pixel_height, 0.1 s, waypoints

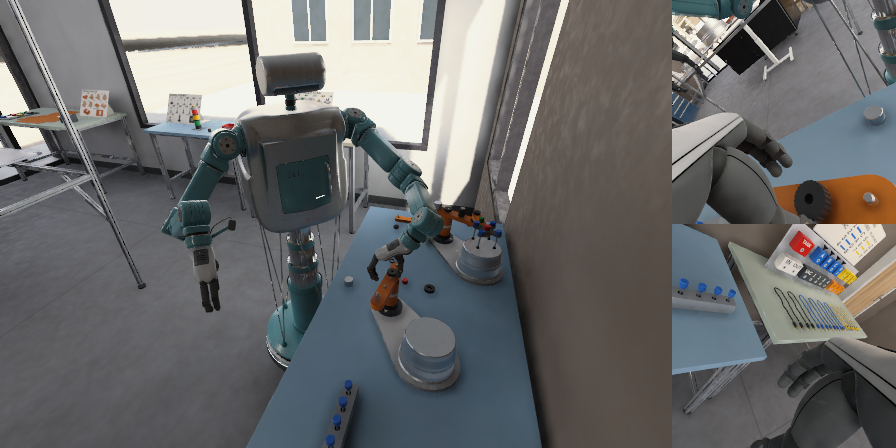R -331 599 622, 0 100 0, 26 0 -97, 59, tips 15 10 124, 21 84 125, 4 84 126. L 139 679 788, 0 100 0, 100 0 6, 56, tips 15 -8 124, 21 -78 126, 4 -78 125. Base. Camera 852, -1 53 85, 100 3 0

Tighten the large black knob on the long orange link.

R214295253500500500501t500499500i500500500m500500500 L379273173500500500485t500490500i500500500m500501500 B500500500
